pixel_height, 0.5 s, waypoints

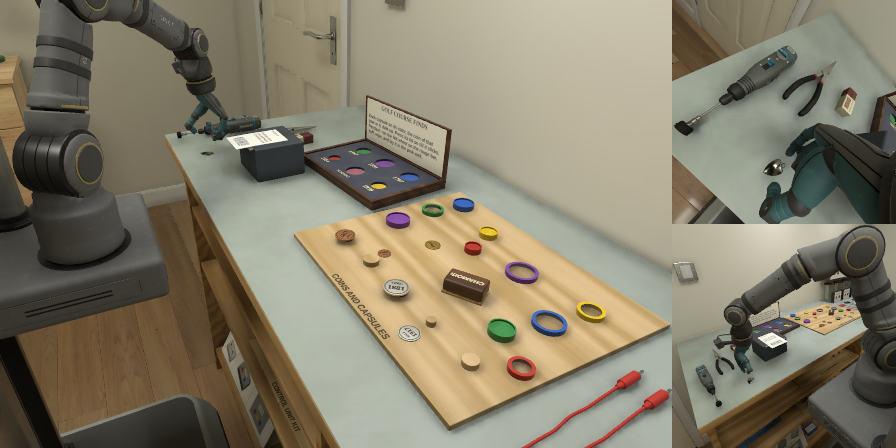R -317 418 1136, -43 88 -20, 79 48 38, 25, tips 13 13 91, 13 65 92, 5 37 62. Base. Camera 456, 0 50 87, 100 0 0

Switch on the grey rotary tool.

R202131053500500500499t500500500i500501501m500500500 B500500500
